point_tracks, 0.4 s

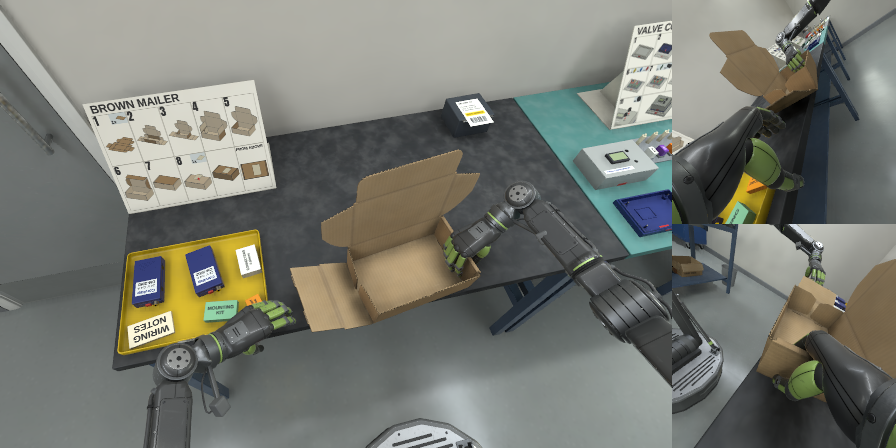R 313 115 906, -8 75 65, -93 18 -32, 5, tips 18 36 124, 21 55 125, 4 56 124, -13 55 122, -28 61 109. L -135 242 804, 32 28 90, -71 70 3, 80, tips 15 1 124, 21 -95 125, 4 -94 125, -12 -95 122, -27 -95 106. Base. Camera 848, -1 -54 -84
0: (477.0, 234.1, 0.828)
1: (464.8, 268.3, 0.910)
2: (456.7, 270.5, 0.902)
3: (0.018, 0.036, 0.124)
4: (0.021, 0.055, 0.125)
5: (0.004, 0.056, 0.124)
6: (-0.013, 0.055, 0.122)
7: (-0.028, 0.061, 0.109)
10: (244.1, 332.0, 0.696)
11: (257.8, 348.4, 0.806)
12: (289.9, 317.1, 0.802)
13: (0.015, 0.001, 0.124)
14: (0.021, -0.095, 0.125)
15: (0.004, -0.094, 0.125)
16: (-0.012, -0.095, 0.122)
17: (-0.027, -0.095, 0.106)
base: (0.000, 0.000, 0.000)

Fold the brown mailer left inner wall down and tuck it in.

0: (475.1, 237.8, 0.841)
1: (463.7, 272.9, 0.919)
2: (457.1, 274.6, 0.913)
3: (0.017, 0.052, 0.118)
4: (0.021, 0.049, 0.122)
5: (0.004, 0.054, 0.123)
6: (-0.012, 0.052, 0.121)
7: (-0.027, 0.060, 0.109)
10: (252.2, 326.5, 0.698)
11: (264.9, 343.6, 0.808)
12: (296.7, 312.5, 0.805)
